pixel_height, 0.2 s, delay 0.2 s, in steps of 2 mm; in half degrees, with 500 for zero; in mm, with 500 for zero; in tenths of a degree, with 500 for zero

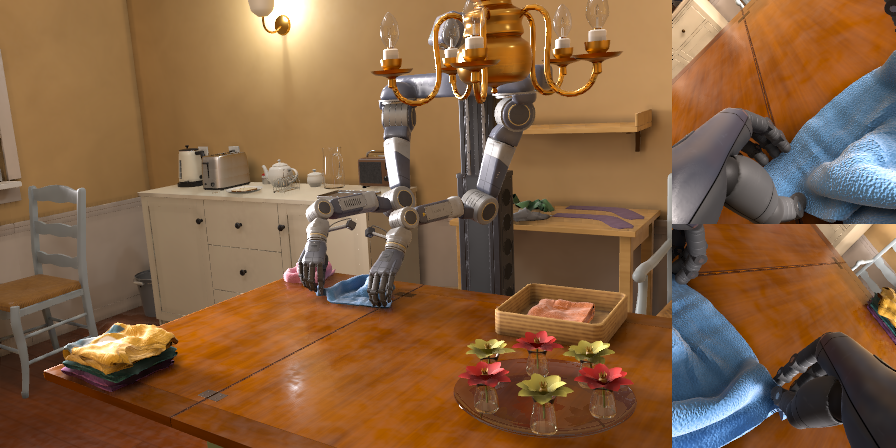R -86 566 1914, 0 100 -3, -21 -3 -98, 0, tips 19 48 121, 22 62 128, 2 49 124, -13 47 122, -28 49 109. L 87 585 1828, -2 100 -3, 57 3 82, 48, tips 15 -17 124, 21 -78 125, 4 -81 125, -13 -78 122, -28 -80 110. Base. Camera 1362, -1 19 98, 100 7 0

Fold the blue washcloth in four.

R319287398t503534477i497465484m503491495l500501500 L382299386500500500473t501485498i500511499m500509499r500510500l500508500 B500500500
